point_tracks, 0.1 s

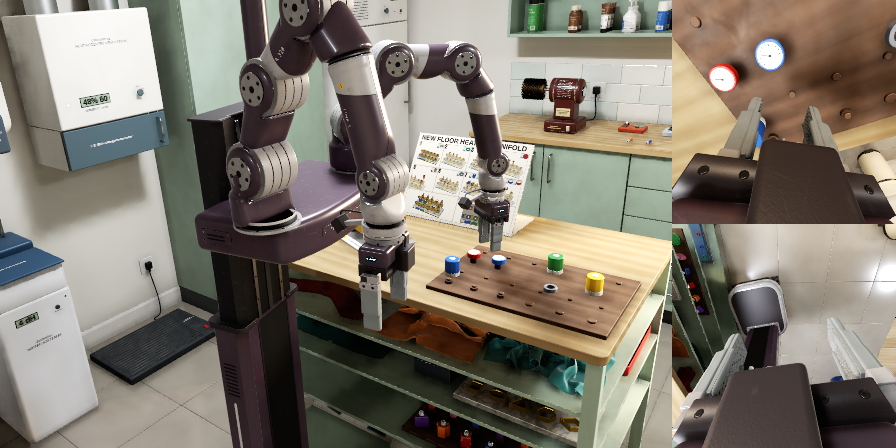R 83 137 974, 6 93 37, -48 35 -81, 94. L 411 49 1572, 6 92 38, 27 35 -90, 49. Base. Camera 759, -6 -93 -37
0: (383.3, 238.9, 0.929)
1: (398.7, 290.3, 1.019)
2: (370.5, 322.2, 0.928)
10: (490.6, 199.2, 1.526)
11: (495.6, 246.3, 1.541)
12: (482.4, 236.5, 1.603)
base: (0.000, 0.000, 0.000)

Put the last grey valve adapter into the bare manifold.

0: (383.2, 238.9, 0.929)
1: (398.7, 290.2, 1.020)
2: (370.4, 322.2, 0.928)
10: (511.0, 205.9, 1.498)
11: (514.8, 254.1, 1.510)
12: (503.3, 243.7, 1.574)
